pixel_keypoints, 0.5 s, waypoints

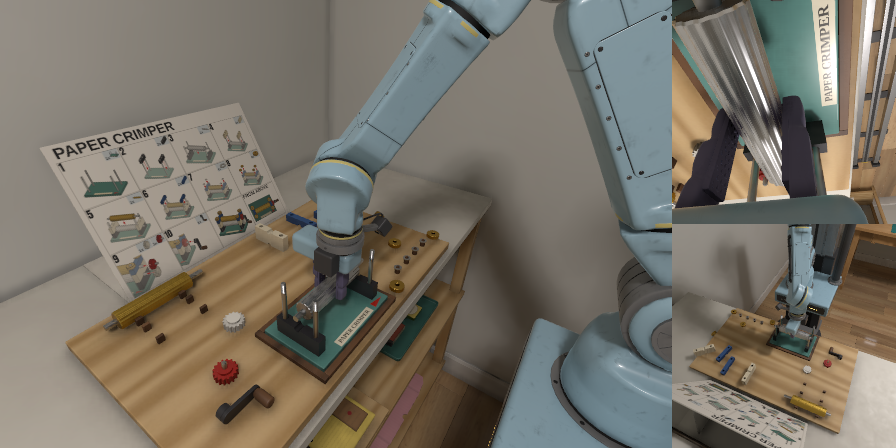R 4 105 573, -3 86 52, 81 32 -49, 31. Camera 1277, 2 -85 -52

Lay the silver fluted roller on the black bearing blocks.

R504519523497607507506615534
